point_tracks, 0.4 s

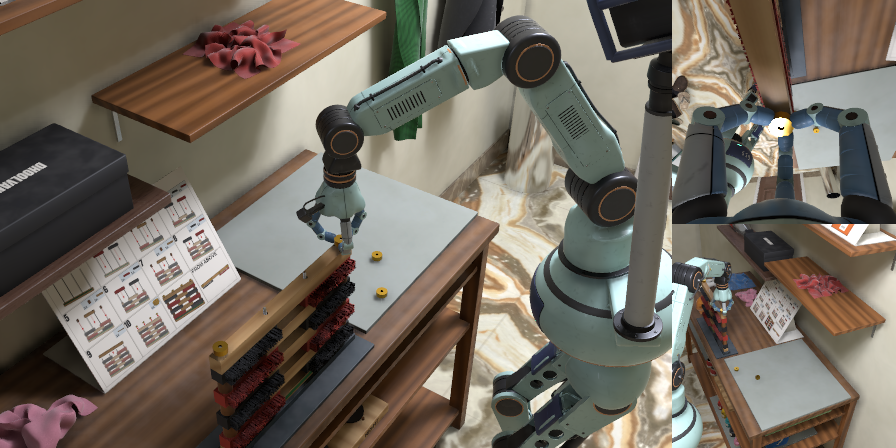R 9 38 1595, 1 79 61, -23 -59 77, 17, tips 0 -20 132, 13 8 130, -11 9 131. Base. Camera 1289, -1 -79 -61
0: (339.0, 192.0, 1.522)
1: (341.7, 248.7, 1.580)
2: (337.2, 237.0, 1.609)
3: (0.000, -0.020, 0.132)
4: (0.013, 0.008, 0.130)
5: (-0.011, 0.009, 0.131)
base: (0.000, 0.000, 0.000)

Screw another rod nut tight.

0: (339.2, 191.8, 1.522)
1: (340.9, 246.2, 1.587)
2: (338.1, 239.2, 1.604)
3: (0.000, -0.002, 0.119)
4: (-0.001, -0.002, 0.120)
5: (0.003, -0.011, 0.113)
